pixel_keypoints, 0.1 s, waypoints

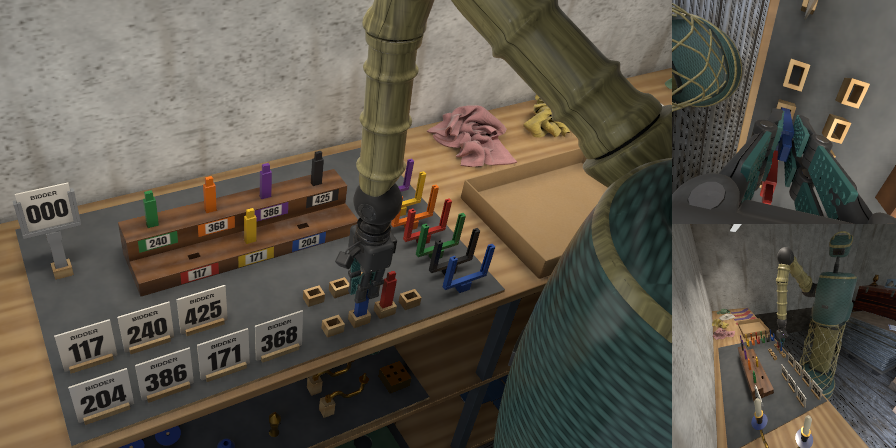R 56 129 1399, -8 74 67, -45 -62 64, 13. Base. Camera 1121, 8 -75 -66

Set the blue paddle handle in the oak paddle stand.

R535526497530597500525586494 B501500500
